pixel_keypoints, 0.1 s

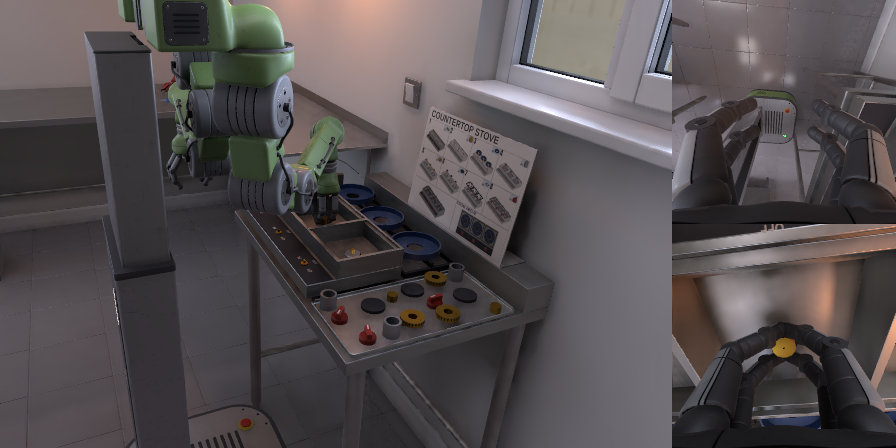R -36 -14 1560, -5 90 43, -37 -42 83, 0, tips 19 -3 145, 18 3 144, -18 7 146, -18 -4 145. L -433 -128 1627, -5 90 43, 87 -17 46, 60, tips 18 38 147, 18 -38 146, -18 -38 146, -18 38 146. Base. Camera 728, 5 -90 -43

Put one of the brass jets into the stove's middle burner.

R488433499486493499486489500t499504498i500492496m500488494r500510494 L353377500369432501340438498t500500500i500499501m500499501r500501501 B500500500
